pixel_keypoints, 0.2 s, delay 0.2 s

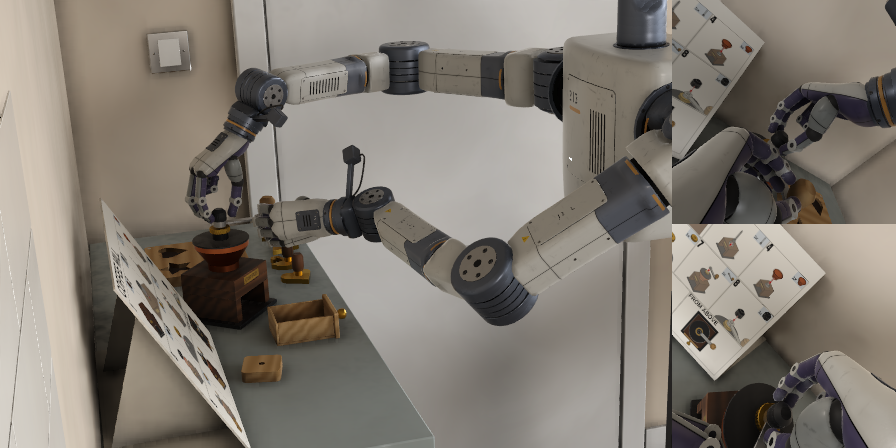R -202 -21 1887, 7 95 32, -88 20 -43, 28, tips 15 25 124, 23 68 125, 6 68 125, -10 41 65, -21 39 59. L -112 -26 1904, -44 -8 89, 89 -20 42, 12, tips 15 -34 124, 21 -60 126, 4 -60 125, -12 -61 122, -27 -63 109. Camera 747, -6 -95 -31

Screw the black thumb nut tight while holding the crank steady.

R376380500389474507376487493t500500500i500500500m500500500r500499500l500500500 L463484500442474499428479501t500500500i500499500m500500499l500500500
